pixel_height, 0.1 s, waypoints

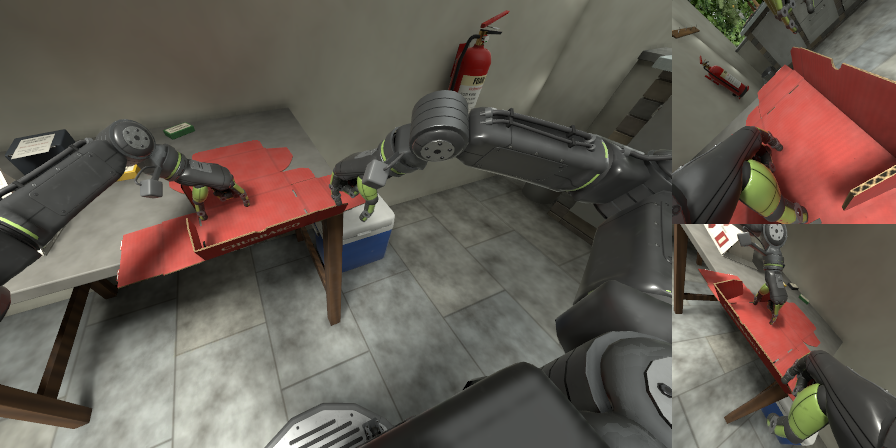R 28 331 367, -4 100 4, -76 -6 65, 29, tips 15 16 124, 15 77 126, 6 43 74, -10 40 66, -22 39 60. L -263 409 449, -4 100 8, -88 0 -47, 58, tips 15 3 124, 15 -96 125, 6 -43 74, -10 -41 66, -21 -39 59. Base. Camera 425, 0 72 70, 100 0 0

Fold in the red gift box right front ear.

R353214066500500500499t500500500i500500500m500500499r499500500l500500500 L225211007499500500499t500497501i501499501m500500500r500500500l501500500 B501500500
